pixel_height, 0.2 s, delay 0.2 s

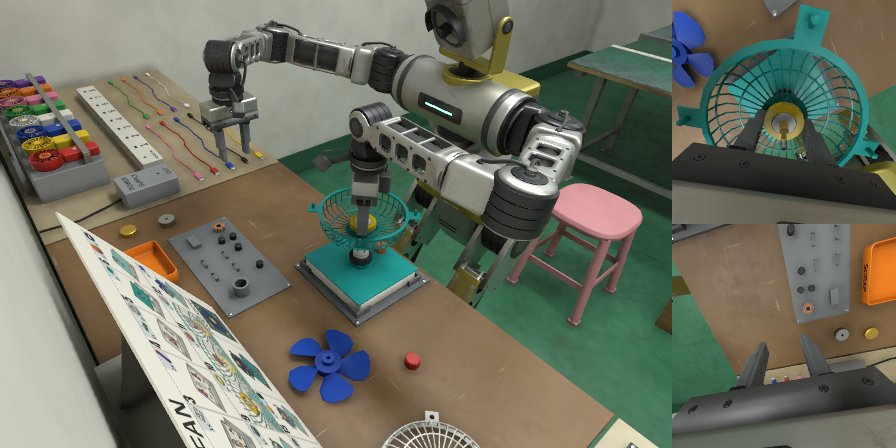R -215 521 924, 0 100 0, -79 0 -62, 45. L 66 566 739, -1 100 0, 12 0 99, 51. Base. Camera 718, 1 62 79, 100 -2 0

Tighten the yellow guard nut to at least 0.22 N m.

R234150197 L362219153500495500490 B500500500
